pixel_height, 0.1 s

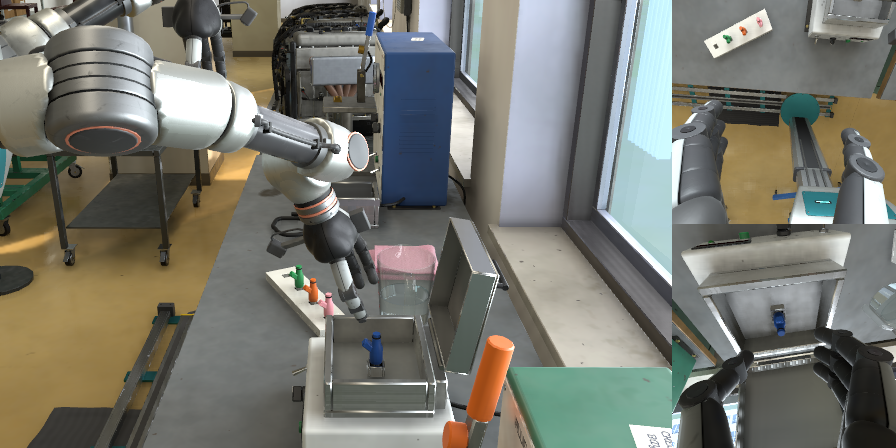R 34 485 936, 37 92 9, 0 -10 99, 67, tips 0 -43 145, 23 41 147, 0 41 147, -23 41 147. L -223 220 1163, 0 100 0, 0 0 -100, 126, tips 0 76 145, 23 -74 147, 0 -74 147, -23 -74 147. Base. Camera 735, 0 37 93, 100 0 0

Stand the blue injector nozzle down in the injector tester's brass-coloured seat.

R362304232500500500477t500511500i500488500m500488500r500488500 L201088515
